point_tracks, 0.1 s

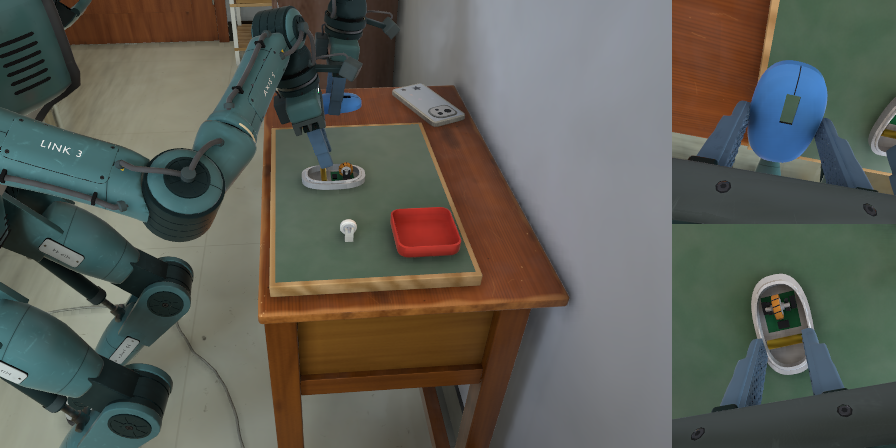R -19 -115 940, 29 74 61, 7 62 -78, 33. L -5 -224 1048, -14 78 61, 8 63 -78, 59. Base. Camera 570, 0 -78 -62
0: (298.8, 86.3, 0.867)
1: (322.4, 143.5, 0.960)
2: (324.3, 160.7, 0.919)
10: (342.1, 32.6, 0.974)
11: (334.0, 108.4, 1.017)
12: (330.6, 88.2, 1.078)
base: (0.000, 0.000, 0.000)

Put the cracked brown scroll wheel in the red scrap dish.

0: (322.1, 81.8, 0.864)
1: (333.2, 143.7, 0.955)
2: (335.1, 157.2, 0.923)
10: (342.2, 32.7, 0.974)
11: (333.8, 106.9, 1.022)
12: (331.0, 89.8, 1.074)
